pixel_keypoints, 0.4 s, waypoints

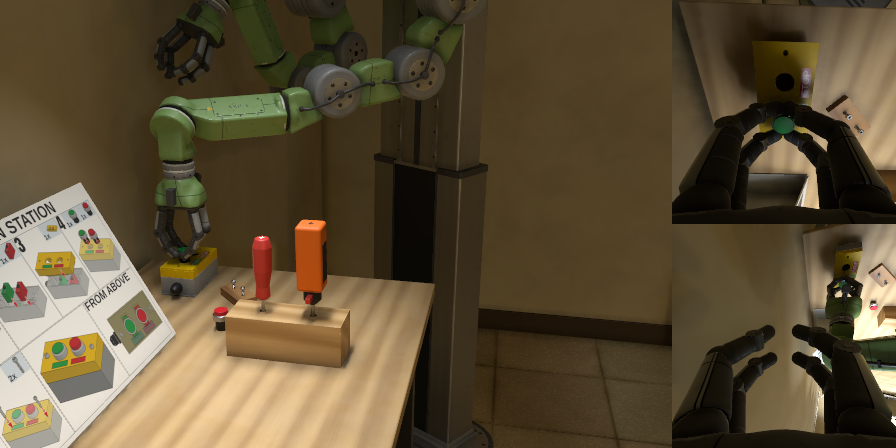R -332 -311 1508, -48 86 -15, 85 42 -34, 18, tips 18 -17 147, 18 17 146, -18 17 147, -18 -17 147. L -297 51 1447, 0 95 31, 98 7 -21, 0, tips 19 6 145, 18 -9 145, -18 -9 146, -18 8 146. Base. Camera 579, 0 -95 -31

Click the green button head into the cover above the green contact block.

R366200500328267500345278499t500500500i500500500m500500500r500500500 L344455502358544500340542503t499514501i500489502m500491501r500512501 B500500500
